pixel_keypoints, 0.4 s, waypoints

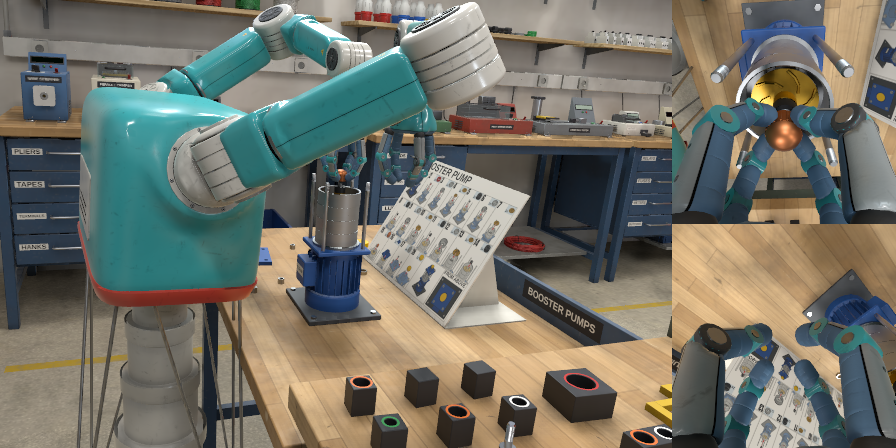R 113 -78 998, -8 96 27, -34 -28 90, 28, tips 0 -21 123, 21 0 123, 0 21 123, -20 0 123. L 9 -96 1162, -7 96 26, 47 -20 86, 19, tips 0 16 122, 16 0 122, 0 -16 123, -16 0 123. Base. Camera 498, 7 -96 -27

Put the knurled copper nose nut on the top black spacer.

R575320499574434498559423502t500500500i501500500m500500500r499500500 L508339501506431497500433507t500488494i483500491m500518490r518500490 B500500500
